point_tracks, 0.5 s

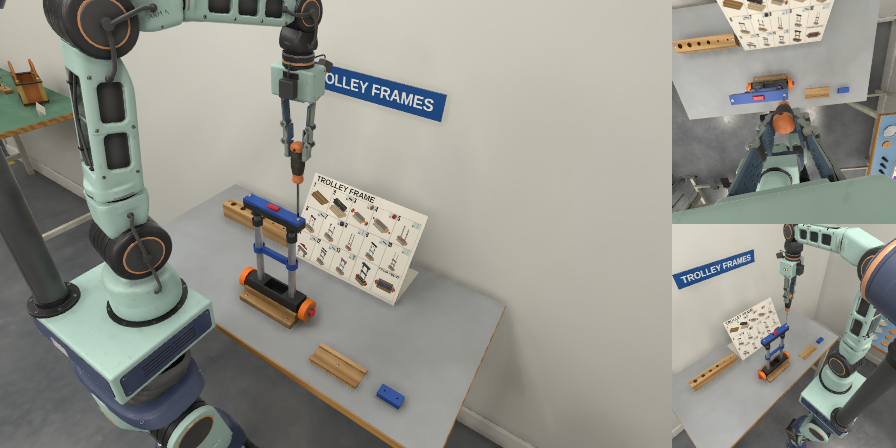R -85 -168 924, -6 80 60, 91 30 -30, 31. Base. Camera 974, 6 -80 -60
0: (297.2, 94.8, 0.852)
1: (287.0, 145.0, 0.931)
2: (306.9, 150.5, 0.916)
base: (0.000, 0.000, 0.000)

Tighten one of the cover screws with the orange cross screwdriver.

0: (297.0, 97.6, 0.856)
1: (288.7, 148.2, 0.933)
2: (305.3, 152.1, 0.922)
